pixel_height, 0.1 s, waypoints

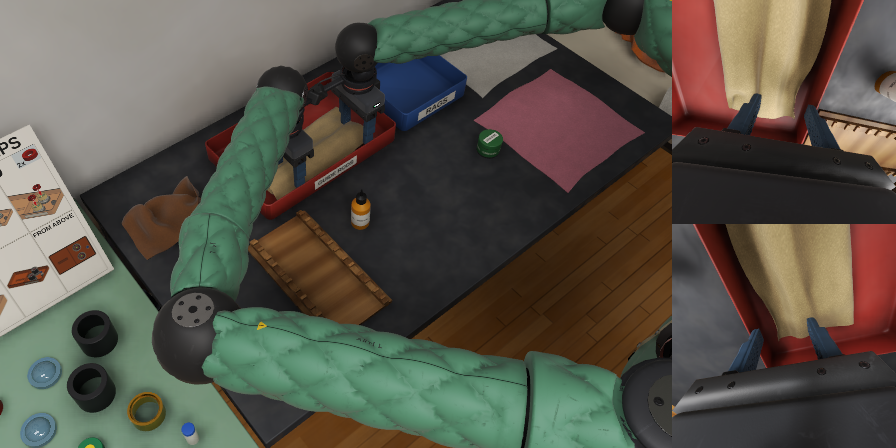R 42 1037 1002, 0 100 0, -62 0 78, 62. L -94 1035 886, 0 100 1, 63 1 -78, 61. Base. Camera 1091, 0 81 59, 100 0 0

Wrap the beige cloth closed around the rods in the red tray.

R356127055500499500500 L288170056499501499501 B500501500
